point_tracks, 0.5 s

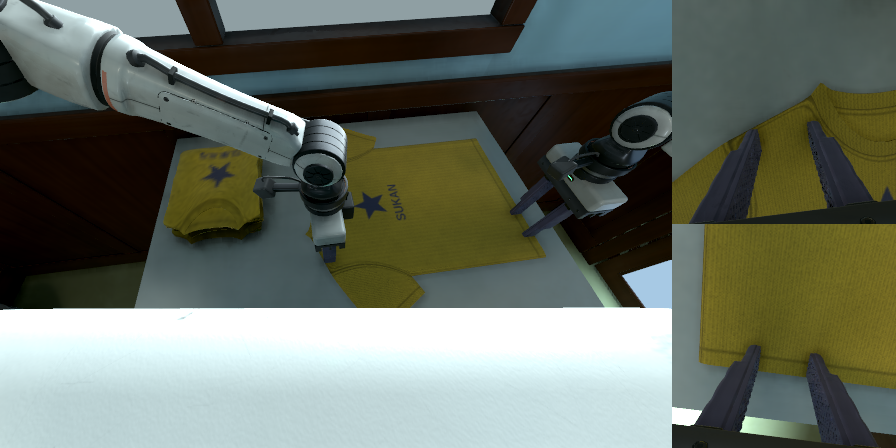R 419 -7 554, 0 50 87, -13 -86 49, 46. L -17 45 523, 0 50 87, -14 -86 49, 46. Base. Head 0 60. Camera 1255, 0 -50 -87
0: (567.0, 185.9, 0.450)
1: (531.3, 232.8, 0.537)
2: (516.2, 207.4, 0.570)
10: (324.6, 214.1, 0.419)
11: (325.0, 230.5, 0.540)
12: (329.0, 259.0, 0.507)
base: (0.000, 0.000, 0.000)
head: (-0.002, 1.050)

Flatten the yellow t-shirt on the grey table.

0: (566.1, 187.1, 0.452)
1: (530.6, 233.6, 0.539)
2: (515.5, 208.2, 0.572)
10: (324.5, 215.4, 0.423)
11: (325.0, 231.5, 0.543)
12: (328.9, 259.8, 0.511)
